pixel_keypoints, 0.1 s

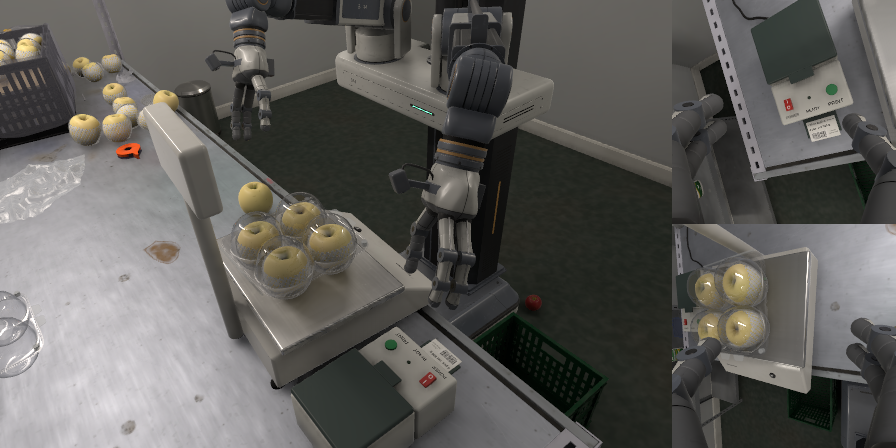R -158 -182 935, 3 100 4, -49 -2 87, 108, tips 0 -63 146, 12 63 147, -12 62 146. L 118 70 641, -22 96 20, -19 -24 95, 100, tips 0 59 146, 12 -58 147, -12 -58 147. Camera 681, -8 -80 -60

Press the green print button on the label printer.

done
